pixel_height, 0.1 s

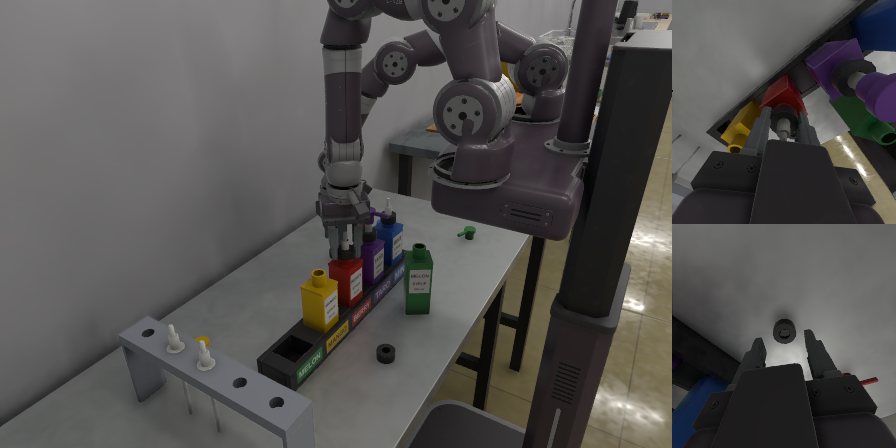R -20 632 1128, 0 100 0, -44 0 90, 56. L 5 520 873, -1 100 -1, 99 1 14, 37. Base. Camera 688, -1 46 89, 100 3 0

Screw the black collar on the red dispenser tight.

R335237055 L344250167501554499490 B500500500
